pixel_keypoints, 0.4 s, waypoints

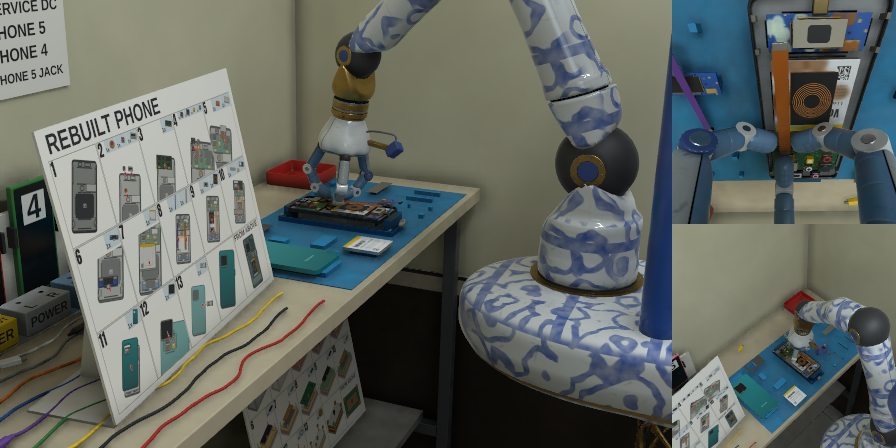R 0 -40 1570, -14 92 37, -82 9 -56, 17, tips 0 -16 132, 14 8 132, -15 9 133. Base. Camera 477, 0 -95 -31

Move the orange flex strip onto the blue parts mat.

R509359499507459498491461500t500499500i500500500m501500499 B500500500
